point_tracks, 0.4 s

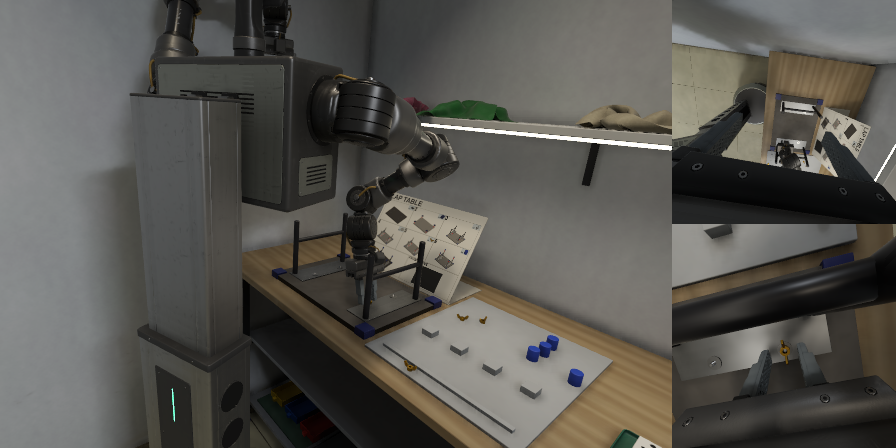R 92 216 1150, 8 99 11, -77 14 -62, 36. L -198 -463 1261, -6 96 28, 83 -11 55, 110. Base. Camera 573, 6 -96 -29
0: (363.4, 256.7, 1.136)
1: (373.3, 294.6, 1.167)
2: (359.3, 299.5, 1.132)
10: (274.0, 37.3, 1.227)
11: (291.3, 80.0, 1.296)
12: (254.0, 76.2, 1.225)
base: (0.000, 0.000, 0.000)

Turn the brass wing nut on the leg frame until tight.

0: (367.4, 253.3, 1.161)
1: (375.7, 290.1, 1.197)
2: (362.2, 294.7, 1.162)
10: (274.5, 37.1, 1.225)
11: (291.8, 80.0, 1.295)
12: (254.5, 76.1, 1.224)
